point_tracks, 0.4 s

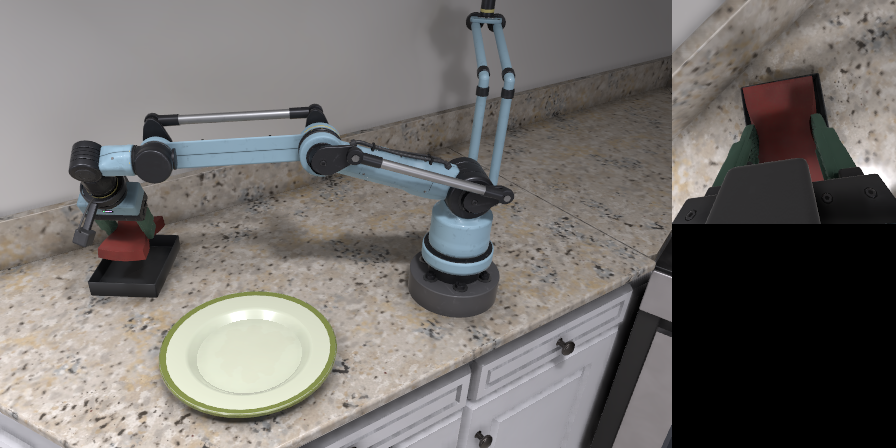R -369 8 1099, 1 47 88, 100 3 -3, 59. Camera 682, 1 -85 -53
0: (107.4, 193.1, 0.993)
1: (108.4, 226.9, 1.100)
2: (151.7, 228.2, 1.098)

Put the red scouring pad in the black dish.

0: (110.3, 205.0, 1.005)
1: (111.0, 237.8, 1.111)
2: (153.4, 239.2, 1.109)
